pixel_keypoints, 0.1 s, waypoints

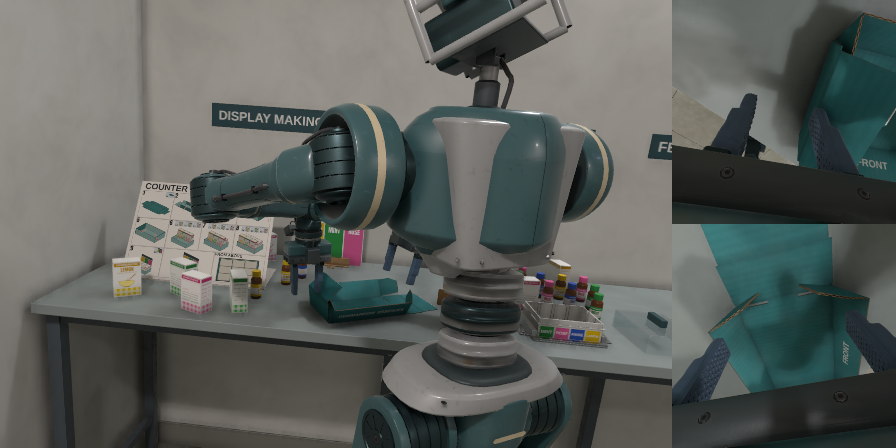R 171 134 1268, -26 96 12, 41 22 -88, 110. L -75 162 1163, -5 98 21, 91 -4 41, 50. Base. Camera 482, 7 -97 -21

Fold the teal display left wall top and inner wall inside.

R576517507552568506577590507 L471529500483595501454599498 B500500500
